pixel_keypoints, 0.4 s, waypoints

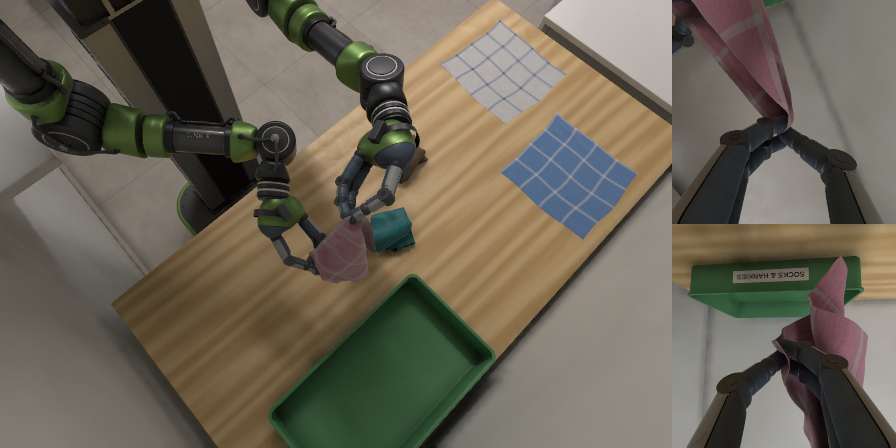R -38 77 770, 56 82 15, 76 -58 30, 0, tips 0 -3 146, 12 4 148, -12 5 147. L 25 -15 593, -45 88 -16, 73 26 -64, 0, tips 0 3 143, 12 -2 146, -12 -2 146. Base. Camera 1750, 1 -33 -94

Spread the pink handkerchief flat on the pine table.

R429505456467585473474573477t500526483i500478488m500480490 L561379497529487515520482517t500480488i500520489m500518489 B500500500
